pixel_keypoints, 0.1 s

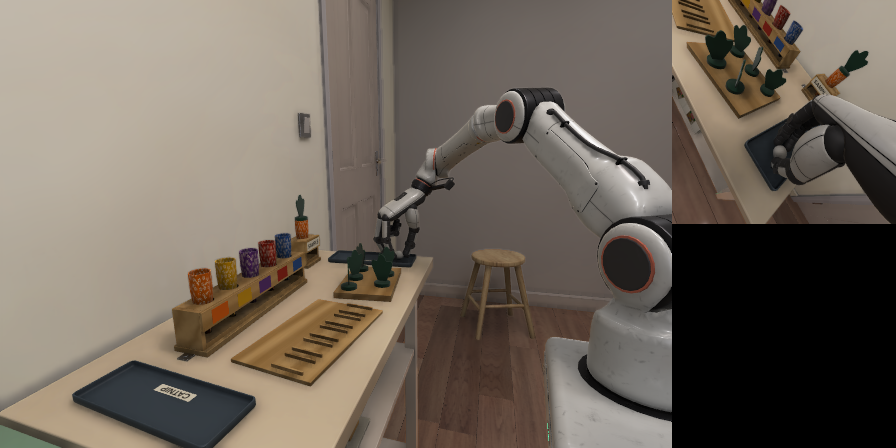R 189 84 1161, 5 98 19, -99 8 -13, 21, tips 22 45 177, 34 86 179, 9 87 178, -14 57 94, -30 55 84. Base. Camera 1103, -4 -98 -19

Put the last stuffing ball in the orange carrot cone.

R560482500566539499556541500t500504499i500497499m500498499r500501497l500501497 B500500500
